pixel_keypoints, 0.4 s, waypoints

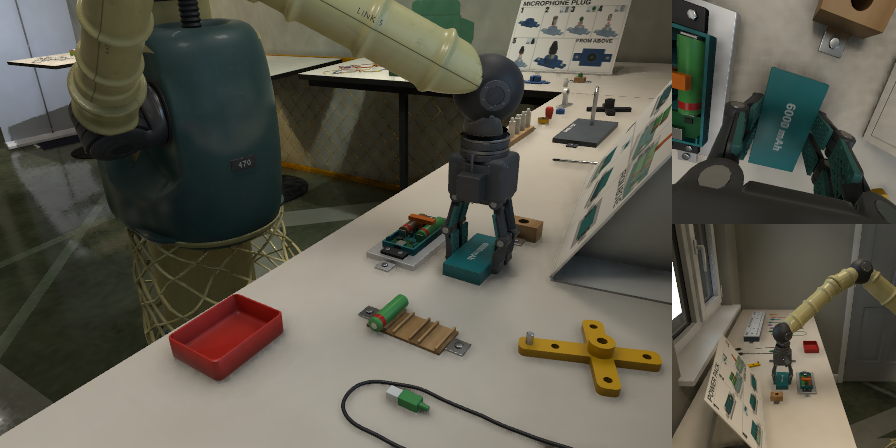R 207 38 755, 7 91 42, 78 21 -58, 55. Camera 388, -6 -90 -42

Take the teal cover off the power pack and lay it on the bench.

R645421500612528506671549494
